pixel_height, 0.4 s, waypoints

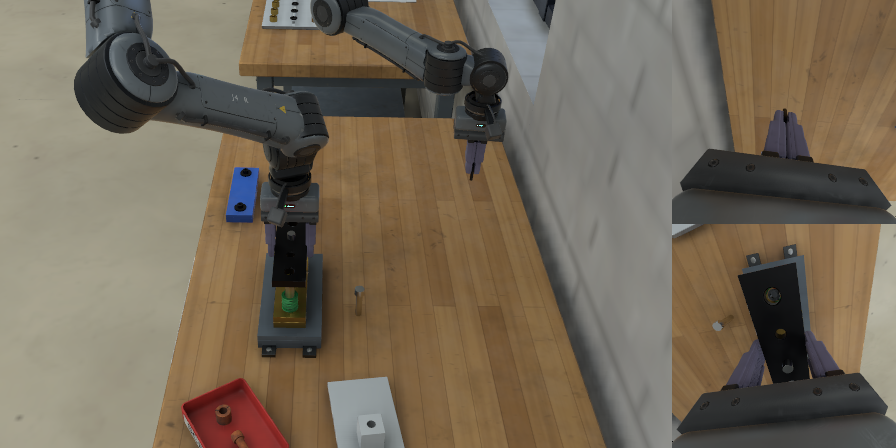R -60 824 985, 0 100 0, -100 0 0, 56. L 295 821 1247, 0 100 0, -99 0 10, 5. Base. Camera 963, 1 62 79, 100 -2 0

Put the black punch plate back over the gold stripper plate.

R290257113500500500490 L472164142500500500495 B500500500
